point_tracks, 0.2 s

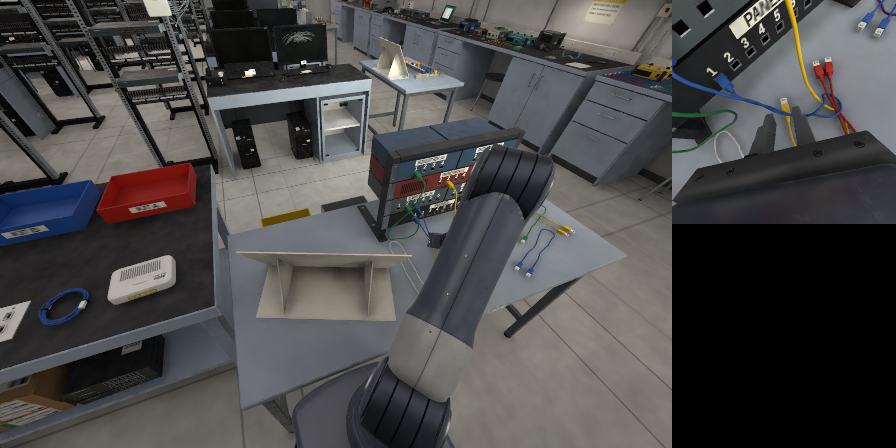R 362 57 907, 12 1 99, 99 12 -12, 26. Base. Head -20 45. Camera 753, 0 -71 -71
0: (449.1, 241.5, 0.788)
1: (431.5, 238.5, 0.910)
2: (445.2, 240.1, 0.905)
base: (0.000, 0.000, 0.000)
head: (-0.351, 0.785)

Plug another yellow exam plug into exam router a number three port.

0: (446.5, 247.0, 0.793)
1: (429.8, 243.3, 0.915)
2: (443.4, 245.2, 0.908)
